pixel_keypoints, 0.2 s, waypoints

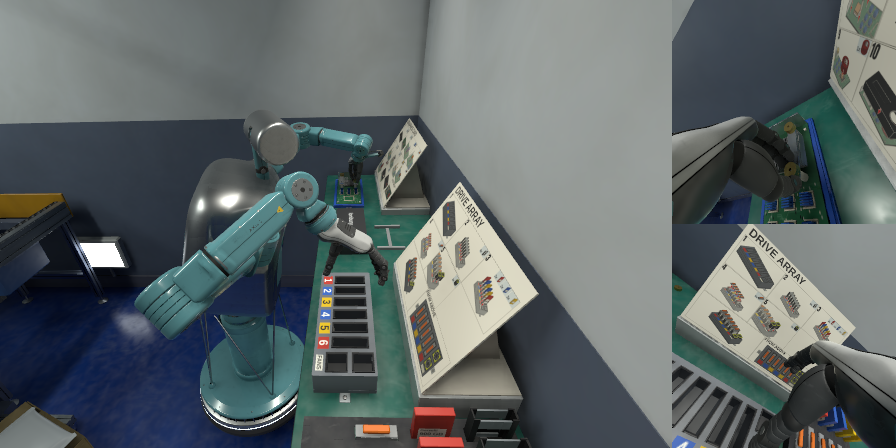R 38 106 715, 3 86 52, 98 7 -17, 96, tips 15 -12 123, 21 106 124, 4 106 125. L 94 -214 1585, 3 86 51, 37 47 -80, 21, tips 15 -28 124, 24 -64 126, 6 -65 125. Base. Camera 701, -3 -86 -52

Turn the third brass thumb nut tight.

R516501500t500500500i500500500 L519395501520432505518430496t500495500i500505499m500505500
